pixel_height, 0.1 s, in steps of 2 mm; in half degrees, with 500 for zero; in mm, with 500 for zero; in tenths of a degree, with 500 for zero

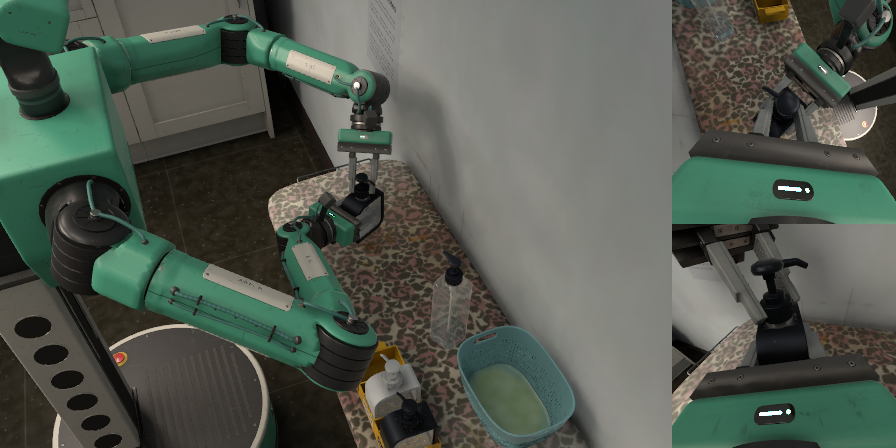R 0 1032 1044, 68 20 70, 72 0 -70, 50. L -4 979 1043, -11 76 -64, -99 -2 15, 31. Base. Camera 1882, -4 72 69, 100 6 0

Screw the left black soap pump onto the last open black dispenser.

R364204425500500500490 L361187451499507499490 B500500500
